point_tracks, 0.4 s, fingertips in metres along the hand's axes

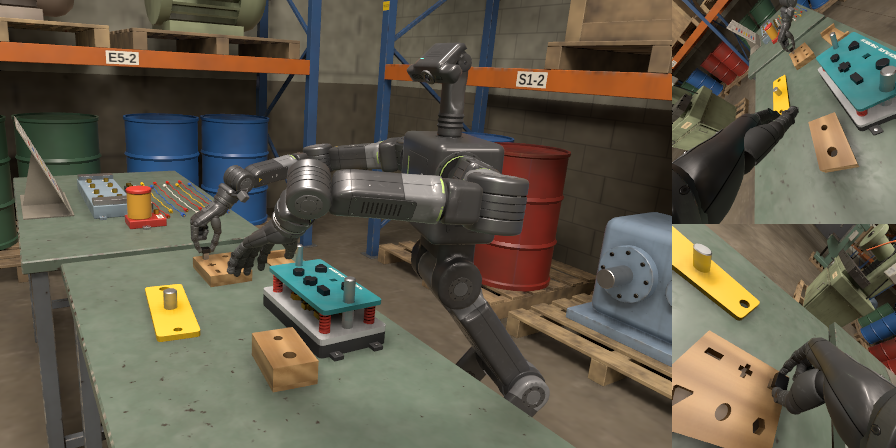R -380 70 1615, -5 96 28, -89 8 -44, 8, tips 15 30 124, 16 63 125, 6 43 72, -10 40 64, -21 39 57. L -106 107 978, -5 96 27, 64 24 -73, 23, tips 69 -88 86, 31 -122 114, 6 -130 121, -20 -123 115, -44 -104 100. Base. Camera 589, 5 -96 -27
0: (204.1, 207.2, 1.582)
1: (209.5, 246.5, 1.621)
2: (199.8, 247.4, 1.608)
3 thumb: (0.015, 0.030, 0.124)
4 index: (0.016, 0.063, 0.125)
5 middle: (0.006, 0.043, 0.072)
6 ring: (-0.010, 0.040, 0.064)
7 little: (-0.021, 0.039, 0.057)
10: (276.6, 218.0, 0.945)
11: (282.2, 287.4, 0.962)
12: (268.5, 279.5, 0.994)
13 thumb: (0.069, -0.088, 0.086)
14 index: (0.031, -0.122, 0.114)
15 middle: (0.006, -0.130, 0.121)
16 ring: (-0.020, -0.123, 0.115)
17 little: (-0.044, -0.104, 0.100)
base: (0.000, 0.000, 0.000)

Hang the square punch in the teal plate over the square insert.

0: (204.0, 198.2, 1.574)
1: (207.9, 238.1, 1.612)
2: (201.1, 238.7, 1.603)
3 thumb: (0.016, 0.043, 0.120)
4 index: (0.017, 0.050, 0.121)
5 middle: (0.006, 0.043, 0.068)
6 ring: (-0.010, 0.040, 0.060)
7 little: (-0.020, 0.040, 0.055)
10: (276.7, 218.0, 0.945)
11: (282.2, 287.3, 0.962)
12: (268.6, 279.5, 0.994)
13 thumb: (0.069, -0.088, 0.087)
14 index: (0.031, -0.122, 0.115)
17 little: (-0.044, -0.103, 0.100)
